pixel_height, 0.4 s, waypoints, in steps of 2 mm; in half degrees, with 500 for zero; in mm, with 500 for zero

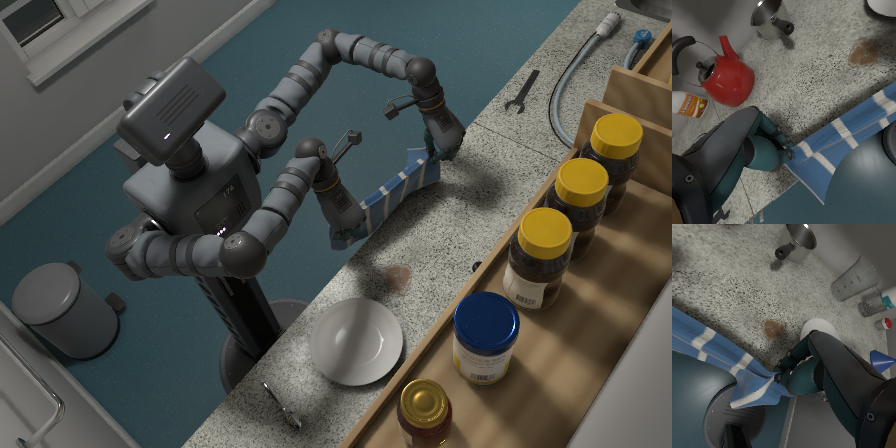R -124 1087 743, -15 97 18, 63 24 -74, 0, tips 15 38 125, 22 49 125, 6 49 126, -13 47 121, -28 49 110. L 81 1088 917, -16 97 18, -63 -24 74, 0, tips 16 -37 125, 22 -50 126, 3 -46 124, -13 -47 122, -28 -49 109. Camera 2136, -11 82 56, 99 14 0

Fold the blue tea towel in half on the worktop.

R366247510499500500500t505540478i496478489m499488493r500500500l500501500 L453177510500500500500t505460479i497523488m501506496r500500500l500500500
